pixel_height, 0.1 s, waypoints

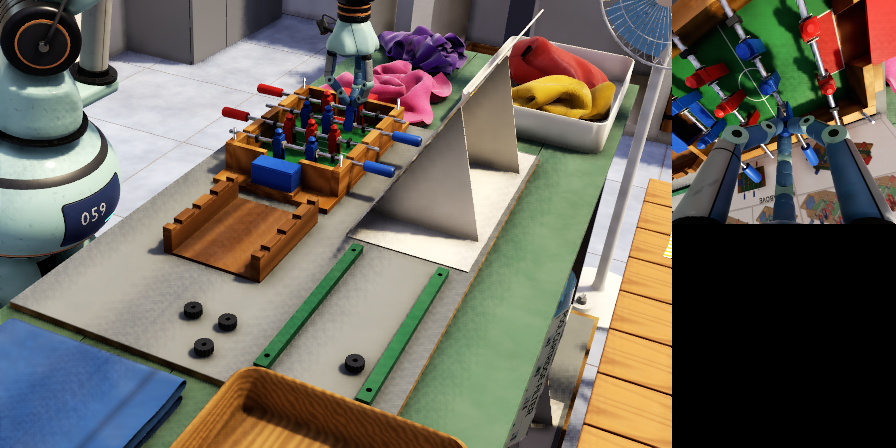R 66 599 1450, 4 100 -4, 99 -3 17, 8, tips 0 -10 146, 11 7 146, -12 7 147. Base. Camera 726, 3 52 85, 100 -6 0

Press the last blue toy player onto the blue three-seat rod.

R349108103500500500492t500513493i485491491m519489488 B500500500
